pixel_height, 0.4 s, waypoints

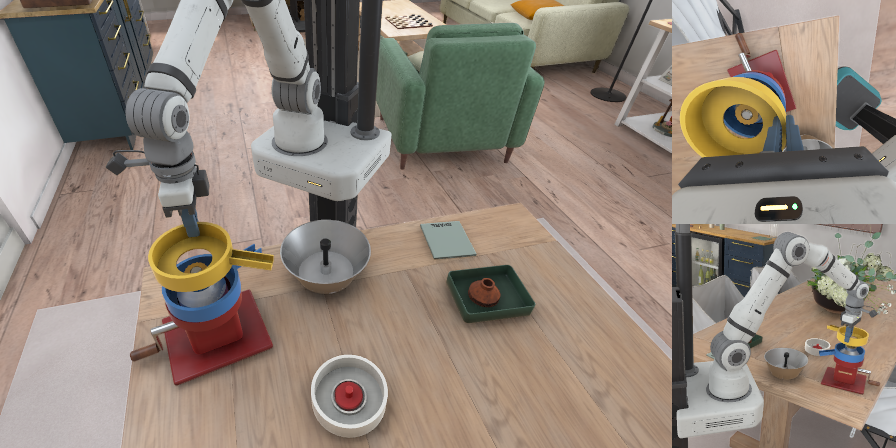R -262 508 570, 0 100 0, -19 0 98, 6. Base. Camera 756, 0 66 75, 100 0 0

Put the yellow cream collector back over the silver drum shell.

R195238221500500500499 B500500500
